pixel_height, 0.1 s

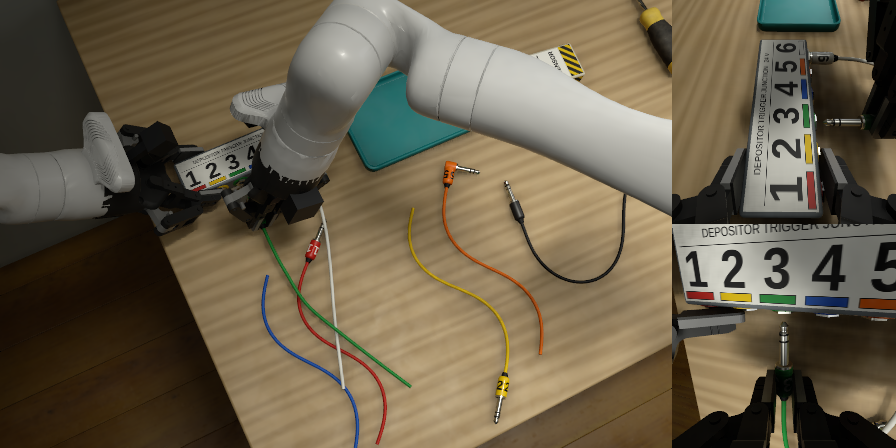R -53 845 297, -27 95 -14, 86 31 42, 11. L -135 848 346, 69 64 34, 44 0 -90, 53. Camera 885, 4 95 32, 100 -4 0

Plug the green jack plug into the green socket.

R262211040500501500489 L195174036500500500490
